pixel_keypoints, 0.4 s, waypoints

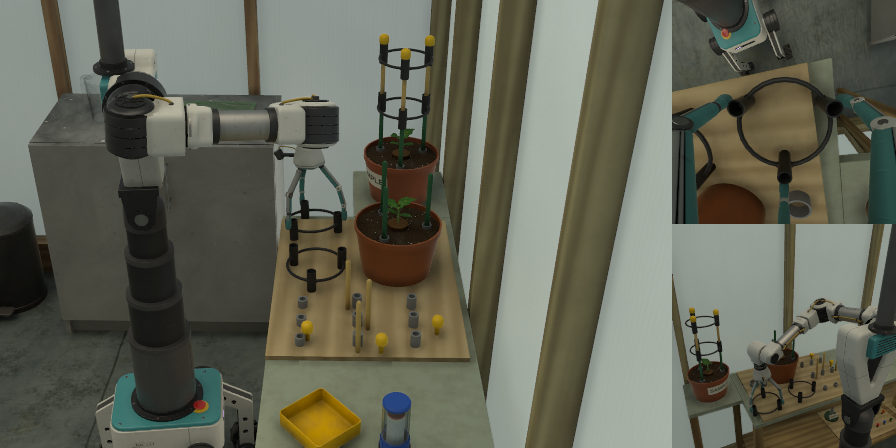R -66 -25 2362, 3 91 42, 67 -33 66, 164, tips 0 -88 199, 77 44 200, -77 44 200. Base. Camera 2074, 0 -85 -52

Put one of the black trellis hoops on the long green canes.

R473420498453497501495467496t500515503i479488504m520488504 B500500500
